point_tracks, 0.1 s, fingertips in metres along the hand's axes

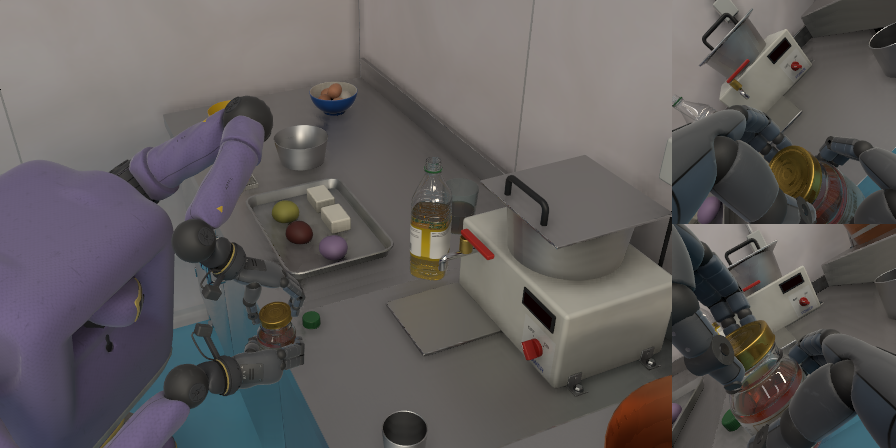R -104 215 1324, 21 -20 96, 98 8 -20, 63, tips 18 -2 106, 26 77 107, 7 77 107. L -106 153 1292, 14 81 57, -96 26 -13, 51, tips 17 -5 106, 26 -72 106, 7 -72 106. Camera 978, -4 -84 -55
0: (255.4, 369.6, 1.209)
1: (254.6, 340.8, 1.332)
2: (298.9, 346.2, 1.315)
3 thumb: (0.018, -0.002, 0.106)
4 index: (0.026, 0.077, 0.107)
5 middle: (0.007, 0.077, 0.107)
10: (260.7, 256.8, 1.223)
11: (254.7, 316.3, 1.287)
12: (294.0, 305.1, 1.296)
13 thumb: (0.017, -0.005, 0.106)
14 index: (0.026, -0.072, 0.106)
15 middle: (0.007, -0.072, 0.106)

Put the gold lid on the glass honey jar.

0: (254.7, 369.3, 1.208)
1: (257.8, 340.8, 1.330)
2: (294.2, 345.1, 1.316)
3 thumb: (0.019, 0.030, 0.105)
4 index: (0.026, 0.053, 0.102)
5 middle: (0.007, 0.063, 0.106)
10: (266.4, 255.7, 1.225)
11: (260.6, 314.4, 1.288)
12: (291.9, 306.8, 1.297)
13 thumb: (0.019, -0.039, 0.100)
14 index: (0.026, -0.049, 0.100)
15 middle: (0.007, -0.059, 0.104)
